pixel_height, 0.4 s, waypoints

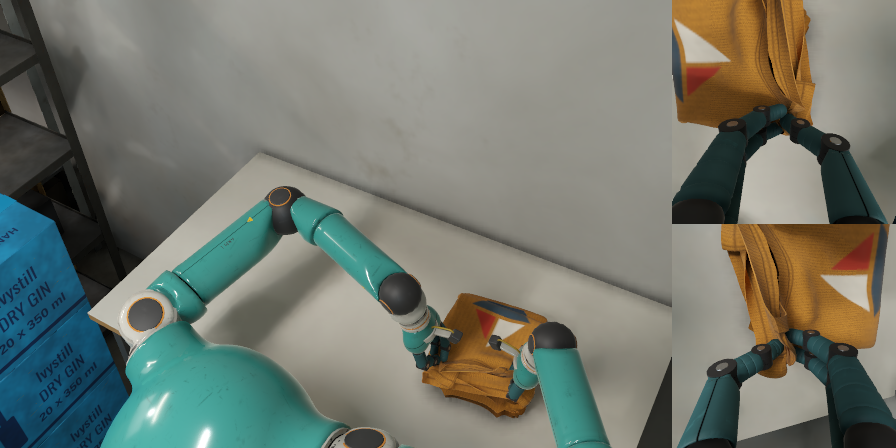R 279 1218 824, -7 93 36, 47 -29 83, 1, tips 0 -8 142, 12 9 145, -12 11 145. L 135 1217 878, 31 94 12, -48 26 -84, 0, tips 0 4 145, 12 -5 147, -12 -9 147. Camera 1327, -3 70 72, 100 5 0

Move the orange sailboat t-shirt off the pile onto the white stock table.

R516376112501500499499t500521488i500481491m500479490 L436354114501500499500t500471481i500525486m500523487
